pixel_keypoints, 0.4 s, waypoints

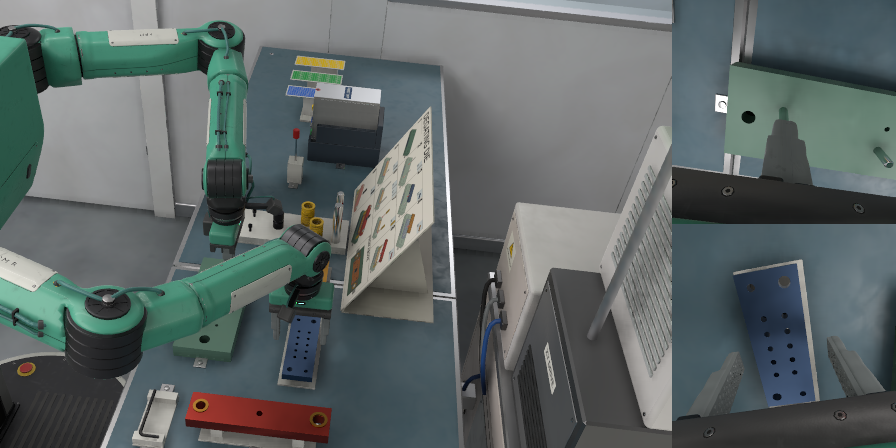R -67 206 1331, -6 78 62, -99 -10 3, 77. L -216 76 1438, -6 76 64, -9 64 -77, 0. Base. Camera 1070, 7 -77 -63

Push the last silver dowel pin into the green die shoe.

R467595501490668501439660501 L392505515392576514394566514 B500500500
